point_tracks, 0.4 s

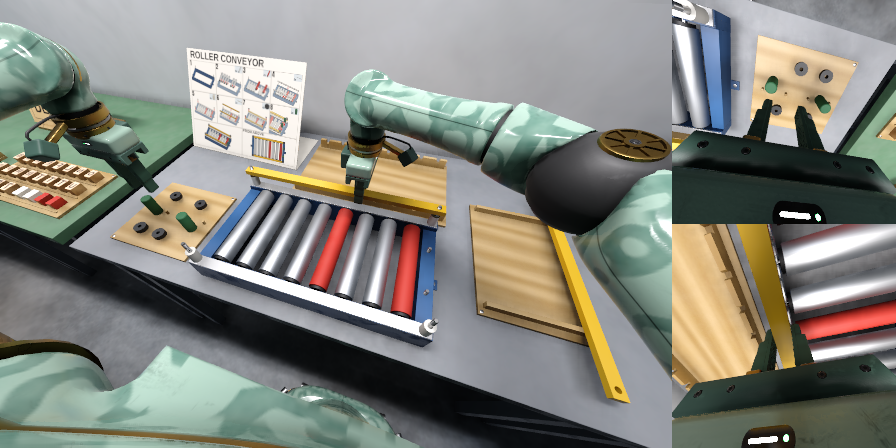R 57 -70 528, 0 62 78, -30 75 -59, 21. L -405 -85 469, 0 62 78, -95 -24 19, 33. Base. Head 17 52. Camera 470, 0 -62 -78
0: (364.3, 148.5, 0.434)
1: (361.3, 187.5, 0.541)
2: (357.1, 199.3, 0.516)
10: (92.9, 127.6, 0.375)
11: (131.4, 179.9, 0.474)
12: (151.5, 185.0, 0.464)
base: (0.000, 0.000, 0.000)
head: (0.302, 0.902)

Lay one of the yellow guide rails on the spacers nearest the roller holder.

0: (364.4, 151.7, 0.439)
1: (360.0, 192.7, 0.539)
2: (358.0, 198.4, 0.528)
10: (92.9, 127.6, 0.375)
11: (131.4, 180.0, 0.473)
12: (151.4, 185.1, 0.464)
head: (0.300, 0.902)
